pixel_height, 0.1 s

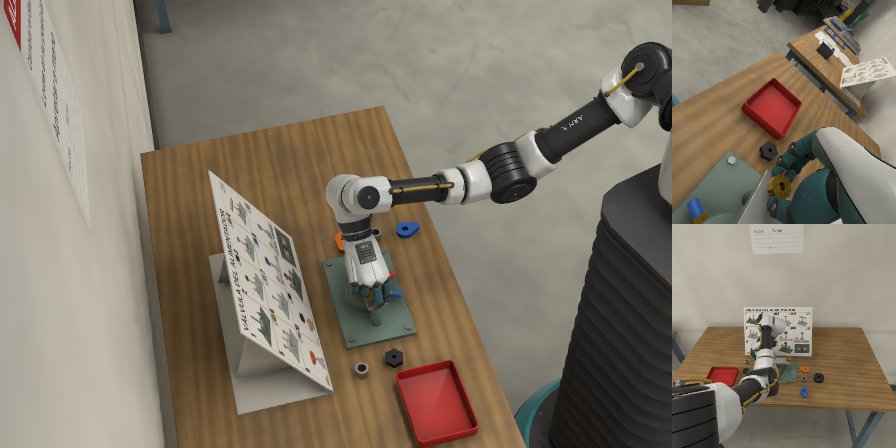R 2 1452 1108, 0 100 0, 32 0 -95, 19, tips 15 28 124, 24 62 126, 6 63 125, -10 43 56, -22 42 51. Base. Camera 1562, -4 74 67, 100 5 0

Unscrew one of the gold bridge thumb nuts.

R375293110500531500504t500497500i500503500m500503500r500500500l501500500 B500500500
